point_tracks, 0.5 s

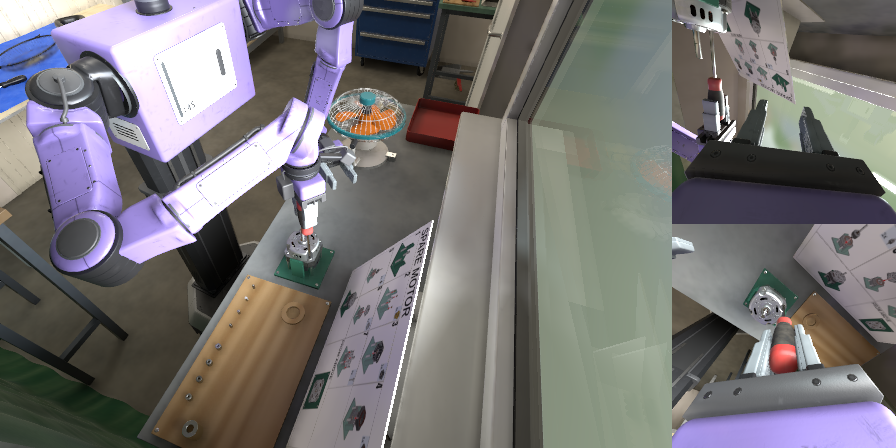R -63 -18 706, -1 65 76, 49 67 -56, 30. L 17 -112 859, 43 73 -53, 90 -32 29, 46. Base. Camera 755, 1 -65 -76
0: (300.7, 169.8, 0.614)
1: (299.2, 206.5, 0.720)
2: (310.0, 222.4, 0.692)
10: (322.2, 149.5, 0.923)
11: (353.5, 174.9, 0.869)
12: (330.0, 182.4, 0.850)
base: (0.000, 0.000, 0.000)

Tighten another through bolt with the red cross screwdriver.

0: (300.6, 169.6, 0.617)
1: (308.1, 211.3, 0.713)
2: (300.9, 216.6, 0.703)
10: (322.3, 149.5, 0.923)
11: (353.7, 175.0, 0.869)
12: (330.2, 182.4, 0.849)
